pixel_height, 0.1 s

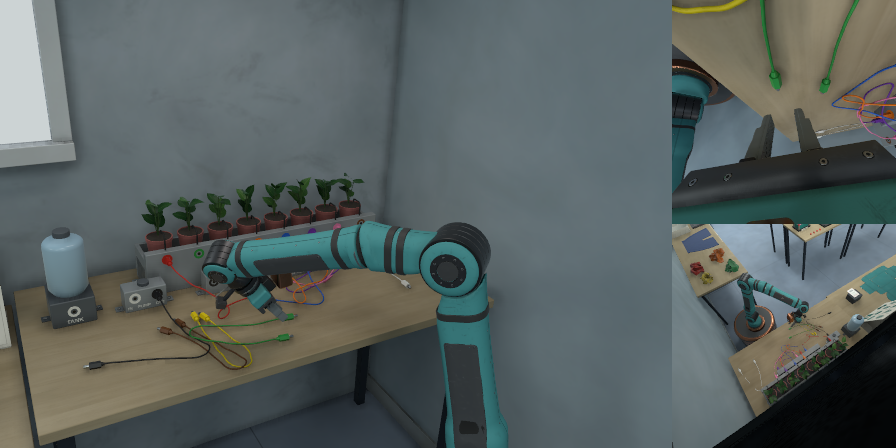R -100 824 1306, 57 77 29, -44 -1 90, 29. Camera 910, 2 40 92, 100 -5 0

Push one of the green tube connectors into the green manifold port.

R280317068499508499500
